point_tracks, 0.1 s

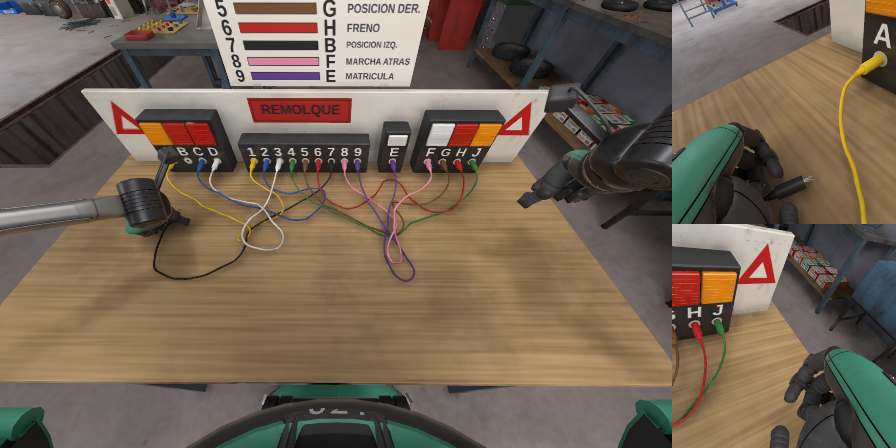R 349 -51 436, -17 44 88, 77 -51 39, 13, tips 17 27 106, 18 66 108, 6 43 74, -10 40 66, -22 39 59. L -390 -8 578, 6 29 96, 98 16 -12, 13, tips 17 -27 106, 18 -67 108, 6 -43 74, -10 -40 66, -22 -40 59. Base. Head 0 46. Camera 451, 0 -61 -79
0: (602.5, 148.0, 0.330)
1: (522.4, 199.1, 0.430)
2: (530.4, 190.9, 0.442)
3: (0.017, 0.027, 0.106)
4: (0.018, 0.066, 0.108)
5: (0.006, 0.043, 0.074)
6: (-0.010, 0.040, 0.066)
7: (-0.022, 0.039, 0.059)
10: (129.6, 201.1, 0.463)
11: (179.8, 220.8, 0.576)
12: (167.4, 218.6, 0.580)
13: (0.017, -0.027, 0.106)
14: (0.018, -0.067, 0.108)
15: (0.006, -0.043, 0.074)
16: (-0.010, -0.040, 0.066)
17: (-0.022, -0.040, 0.059)
base: (0.000, 0.000, 0.000)
head: (0.000, 0.799)

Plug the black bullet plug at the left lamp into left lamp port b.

0: (602.8, 148.1, 0.330)
1: (522.5, 199.1, 0.430)
2: (530.6, 190.9, 0.442)
6: (-0.010, 0.040, 0.065)
7: (-0.021, 0.039, 0.059)
10: (131.6, 202.6, 0.467)
11: (181.1, 221.9, 0.579)
12: (168.8, 219.6, 0.583)
14: (0.017, -0.067, 0.108)
